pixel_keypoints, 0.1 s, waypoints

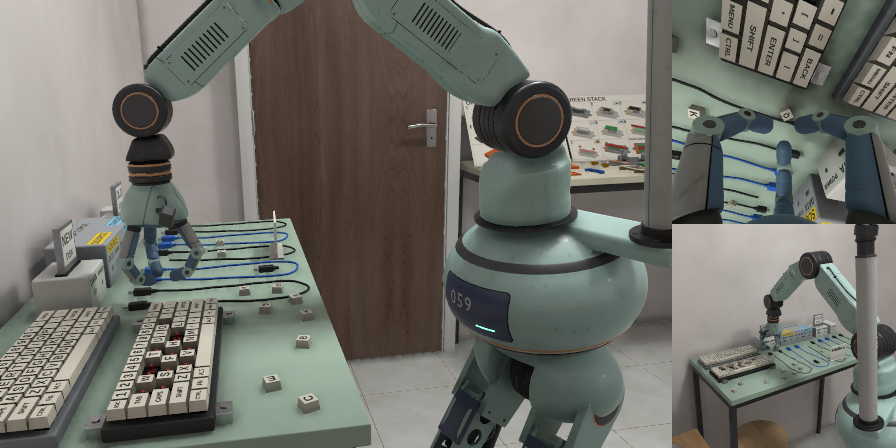R -263 85 850, 2 97 23, -100 2 3, 27, tips 0 -22 133, 18 11 133, -18 11 133. Base. Camera 1173, -2 -97 -23

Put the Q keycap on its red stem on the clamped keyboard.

R316471500340587499307587501t500500500i500499500m500500500 B500500500
